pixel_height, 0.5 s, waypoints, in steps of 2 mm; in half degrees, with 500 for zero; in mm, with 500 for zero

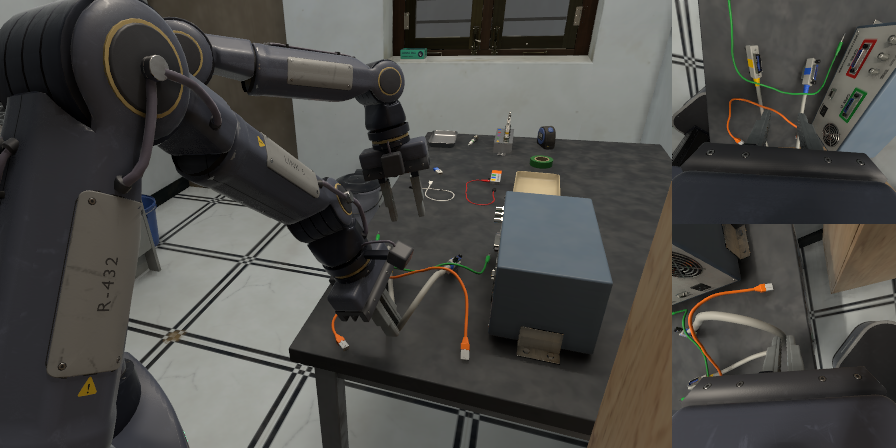R 59 454 526, 43 90 6, -42 26 -87, 8. L 106 365 719, 21 96 -16, 95 -24 -18, 38. Camera 1320, -3 47 88, 100 5 0

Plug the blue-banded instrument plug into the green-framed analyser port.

R403334434486500462492 L431234452508509510500
